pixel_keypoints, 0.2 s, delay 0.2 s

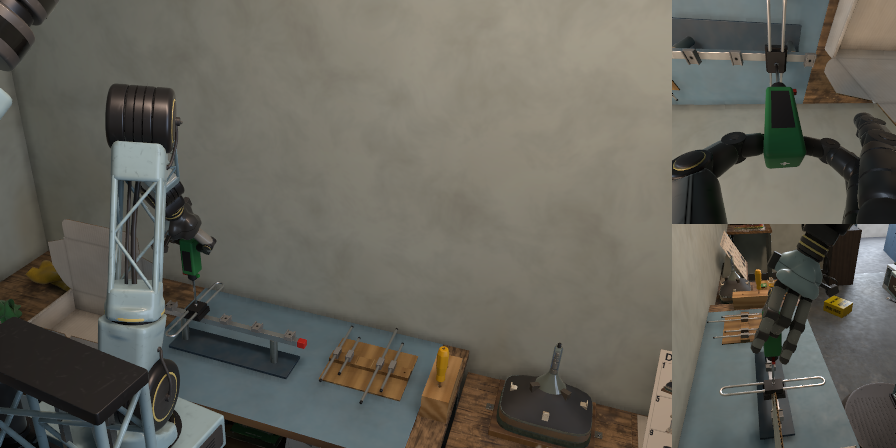R -401 61 1865, 7 52 85, -94 -26 24, 36, tips 0 -32 158, 30 99 175, 0 27 160, -30 95 176. Camera 2048, 2 -88 -47

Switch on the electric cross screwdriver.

R343500501362536502349530500t500517491i500500500m500476490r500500500
